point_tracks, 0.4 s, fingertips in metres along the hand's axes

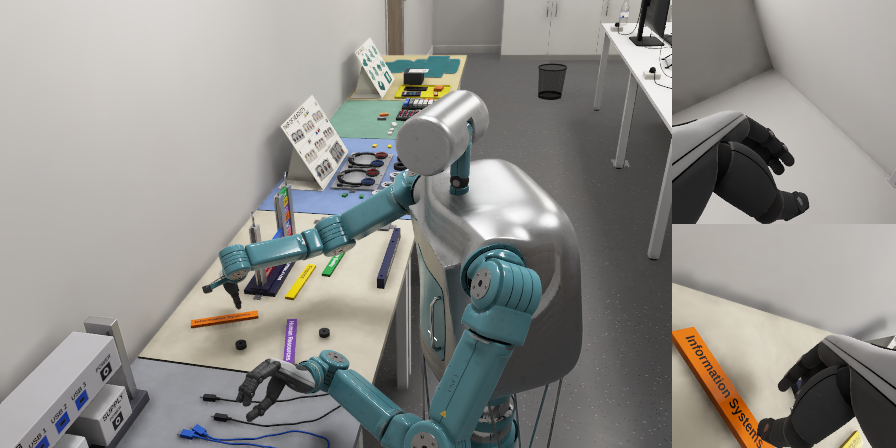R -279 208 1669, 13 82 56, -40 -47 79, 23, tips 15 20 124, 15 73 126, 7 43 74. L -157 327 1081, -58 55 -59, 18 80 57, 32, tips 14 -23 125, 21 -70 125, 4 -70 125. Base. Camera 1005, -6 -88 -47
0: (224.2, 264.2, 1.602)
1: (236.4, 302.5, 1.652)
2: (232.4, 293.7, 1.685)
3 thumb: (0.015, 0.020, 0.124)
4 index: (0.015, 0.073, 0.126)
5 middle: (0.007, 0.043, 0.074)
10: (289.7, 358.7, 1.152)
11: (251.5, 413.5, 1.096)
12: (244.0, 395.4, 1.066)
13 thumb: (0.014, -0.023, 0.125)
14 index: (0.021, -0.070, 0.125)
15 middle: (0.004, -0.070, 0.125)
base: (0.000, 0.000, 0.000)

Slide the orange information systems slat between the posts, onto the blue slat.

0: (215.0, 267.5, 1.598)
1: (222.3, 308.6, 1.637)
2: (222.1, 299.6, 1.674)
10: (289.7, 358.7, 1.153)
11: (251.5, 413.5, 1.096)
12: (244.0, 395.4, 1.066)
15 middle: (0.005, -0.070, 0.125)
